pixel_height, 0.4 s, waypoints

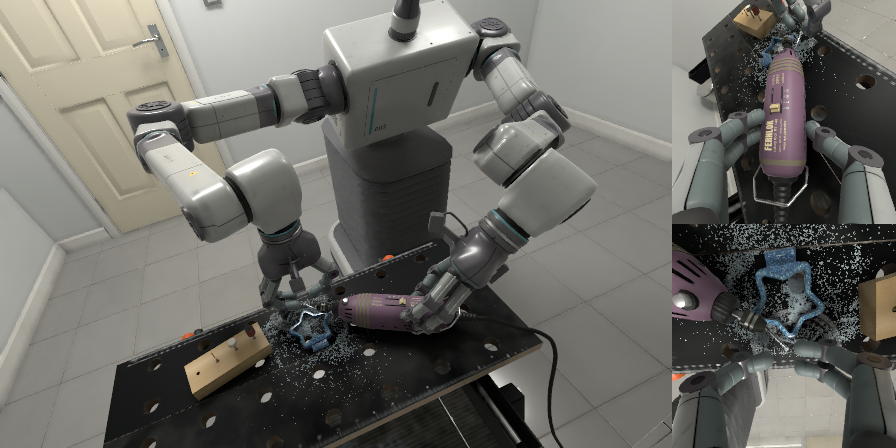R -127 454 362, 0 100 0, -94 0 -33, 20, tips 0 -19 130, 12 18 131, -12 18 130. L 51 431 308, -72 68 -16, 18 40 90, 42, tips 0 30 145, 12 -28 146, -12 -30 146. Camera 466, -10 63 77, 99 16 0

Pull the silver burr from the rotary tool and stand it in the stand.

R306304000500500500499t500500500i500499500m500500501 L415306035500500500485t500478493i500516496m500517495
